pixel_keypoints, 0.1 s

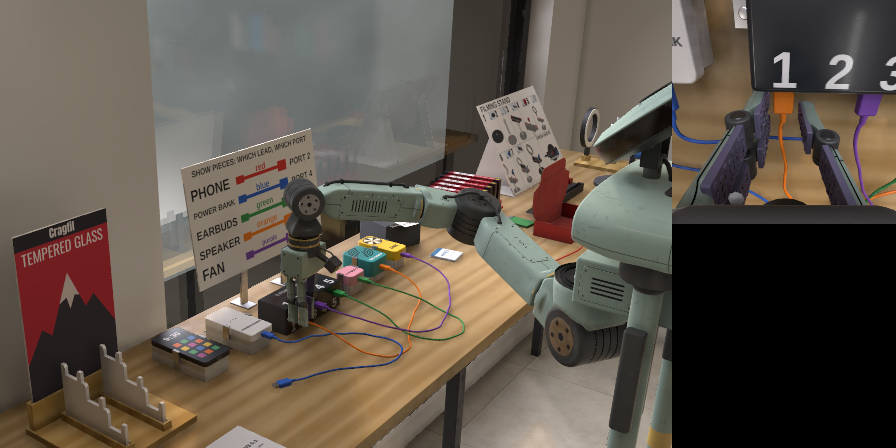R -66 181 1732, -2 93 35, 57 -28 77, 25. Base. Camera 830, 1 -94 -35

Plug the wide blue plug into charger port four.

R467545498460631498473619498 B500500500
